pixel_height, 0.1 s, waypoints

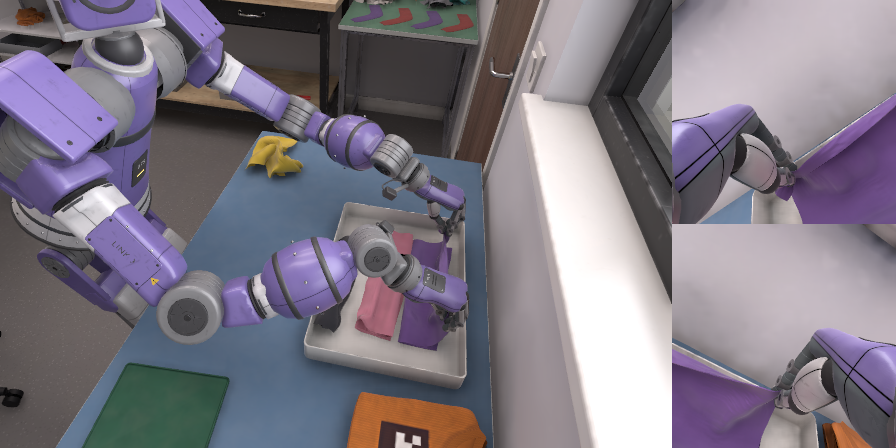R 226 657 452, 27 96 2, 93 -25 -25, 0, tips 12 42 124, 22 49 125, 3 49 126, -13 47 121. L 276 672 689, 25 97 -6, -94 26 23, 0, tips 14 -39 125, 21 -49 125, 4 -46 125, -12 -47 122. Base. Camera 762, 2 69 72, 100 -3 0

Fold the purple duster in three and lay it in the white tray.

R447314103500500499500t508539477i496477488m502486492r500501500 L448229088500500499500t507460478i497523488m501510494r500500500 B500500500
